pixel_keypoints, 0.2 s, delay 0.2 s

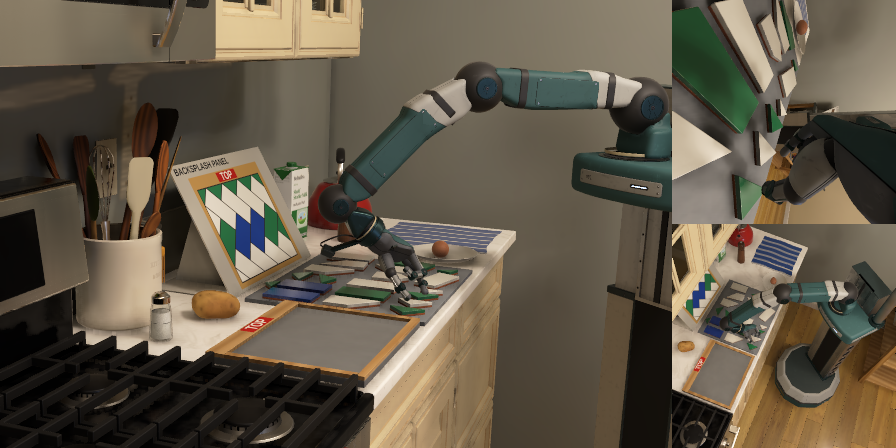R 157 134 1830, 43 87 -22, 65 -13 74, 27, tips 16 18 125, 15 75 125, 6 44 74. Base. Camera 540, 3 -98 -20

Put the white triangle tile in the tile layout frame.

R553522504570604504585598504t500499500i500500500m500500500 B500500500
